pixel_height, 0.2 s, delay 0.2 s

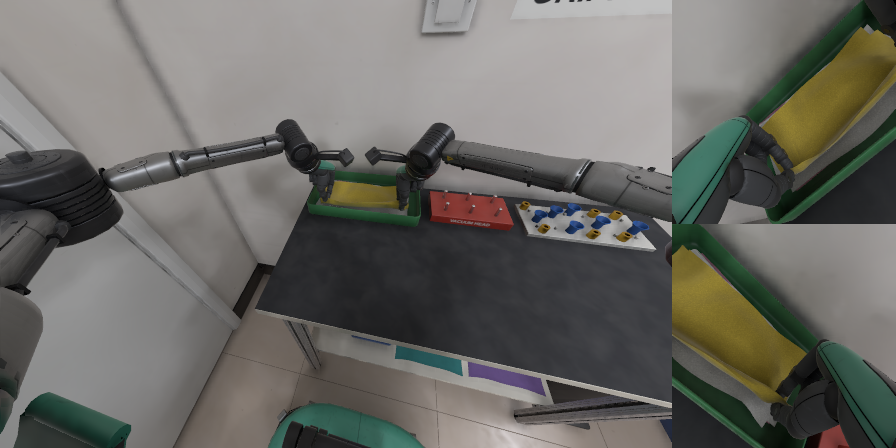R 154 411 455, -1 99 -11, 10 11 99, 0, tips 14 33 124, 18 46 124, 7 45 63, -10 43 56, -22 42 51. L -49 407 486, -4 99 -9, -35 -10 -93, 0, tips 15 -43 122, 18 -55 124, 6 -45 63, -10 -43 56, -22 -42 51. Base. Head 14 35. Camera 445, -4 73 68, 100 5 0

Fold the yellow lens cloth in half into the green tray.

R400202035500500500515t502493501i498524501m500499511r500497510l501497507 L325196039499501499514t500517503i497488501m500501511r500502506l501502505 B500500500
